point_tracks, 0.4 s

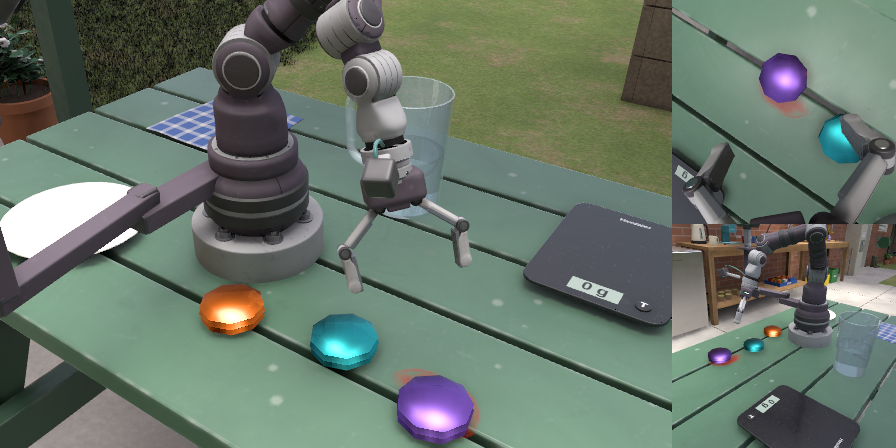R 70 51 651, 20 94 26, -97 23 -7, 92. Camera 520, 0 -84 -54
0: (385.9, 153.1, 0.620)
1: (466.7, 263.4, 0.655)
2: (351.7, 291.2, 0.647)

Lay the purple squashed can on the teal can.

0: (406.2, 229.5, 0.663)
1: (481.0, 342.6, 0.672)
2: (371.6, 366.0, 0.646)
